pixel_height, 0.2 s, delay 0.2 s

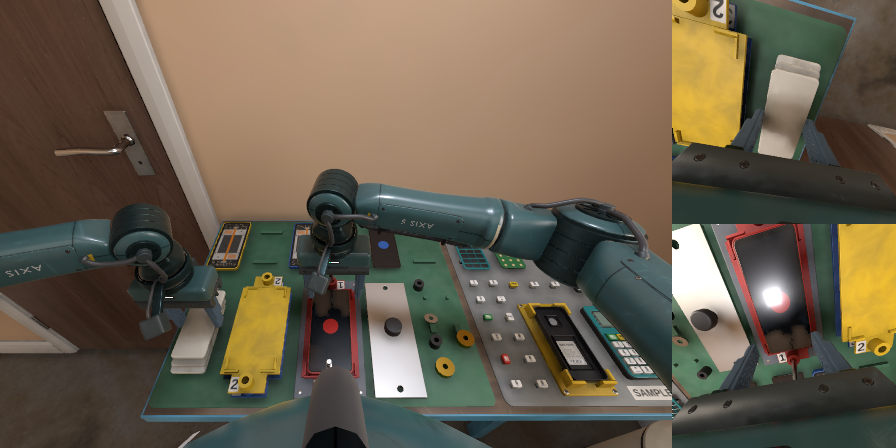R -3 445 301, 0 100 -1, -100 0 1, 73. L -237 462 254, 1 100 1, -100 1 0, 55. Base. Head 0 43. Camera 503, 0 68 73, 100 0 0

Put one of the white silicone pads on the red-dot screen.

R338253052501501500500 L236314058500500500497 B500500500
